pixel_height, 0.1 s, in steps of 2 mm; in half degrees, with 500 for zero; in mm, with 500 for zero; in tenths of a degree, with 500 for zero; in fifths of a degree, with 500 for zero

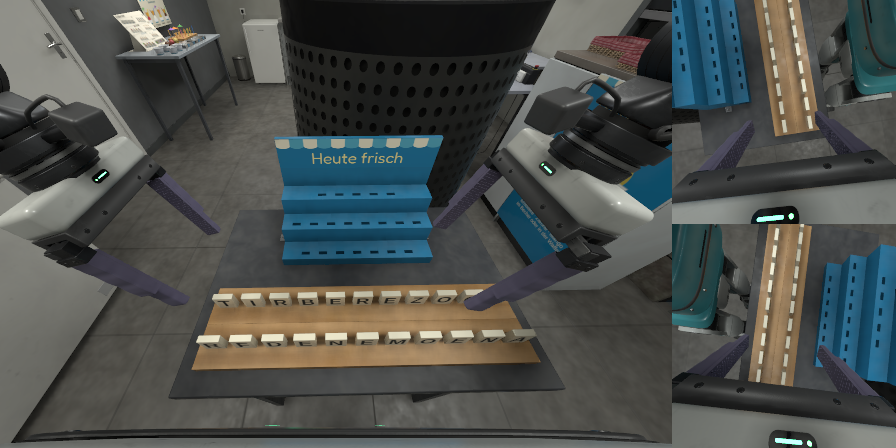R 180 277 185, -31 95 0, 0 0 100, 128. L -215 288 189, 31 95 0, 0 0 -100, 113. Base. Head 0 48. Camera 1353, 0 74 67, 100 0 0

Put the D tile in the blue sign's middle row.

R423269529500500500464 L195273512500499500471 E500500
